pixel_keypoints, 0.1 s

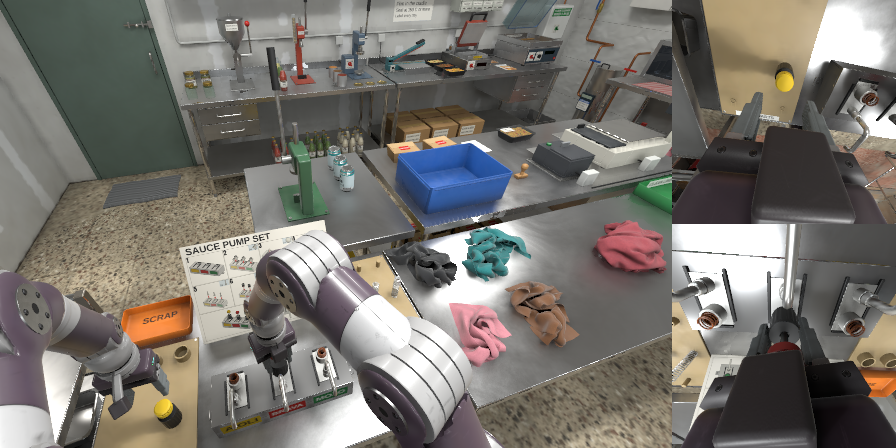R -142 334 765, 1 77 64, -85 34 -40, 41. L -403 358 668, 0 76 65, 95 -19 23, 58. Base. Camera 1701, 0 -76 -65

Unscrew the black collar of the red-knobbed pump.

R435662502451694499432710504 L287709500 B500500500
